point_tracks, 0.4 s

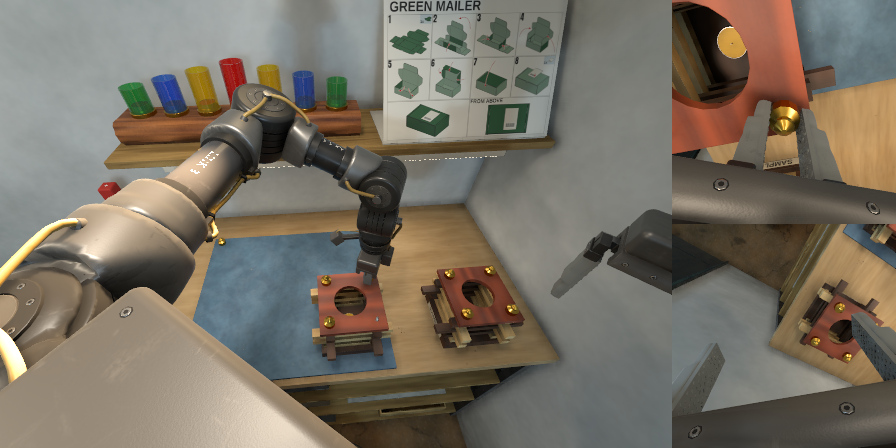R 319 106 306, 0 70 72, -73 -49 47, 110. L 85 129 698, 0 70 72, 35 -67 65, 24. Base. Head 32 46. Camera 761, 0 -70 -72
0: (734.5, 250.8, 0.220)
1: (701.5, 360.5, 0.275)
2: (556.8, 283.3, 0.337)
10: (372.9, 243.6, 0.612)
11: (370.7, 267.3, 0.712)
12: (366.0, 280.9, 0.684)
base: (0.000, 0.000, 0.000)
head: (0.555, 0.800)

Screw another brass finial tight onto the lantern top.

0: (734.8, 250.9, 0.220)
1: (701.7, 360.6, 0.275)
2: (557.0, 283.3, 0.337)
10: (373.0, 243.4, 0.612)
11: (375.0, 272.2, 0.702)
12: (361.8, 275.7, 0.695)
